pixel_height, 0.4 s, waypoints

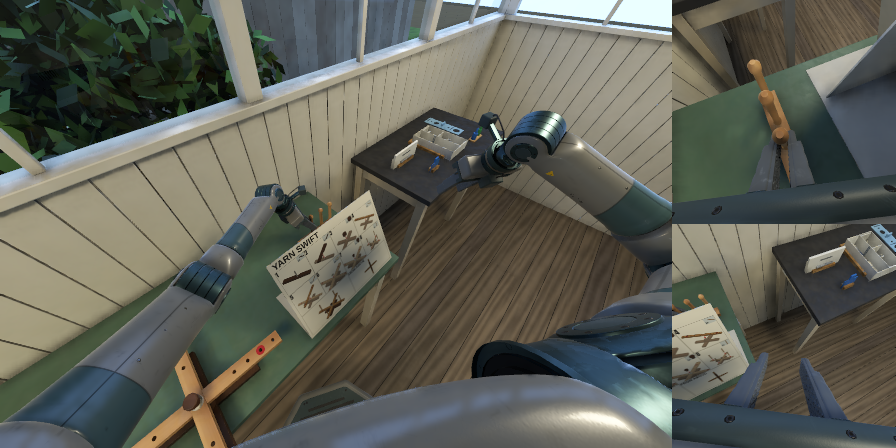R 327 446 512, -9 87 49, 98 0 19, 50. L -98 728 609, 42 87 26, 52 1 -85, 11. Base. Head -16 50. Camera 805, 0 76 65, 100 0 0

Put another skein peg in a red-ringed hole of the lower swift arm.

R450187360 L308220108500500499489 B500500500
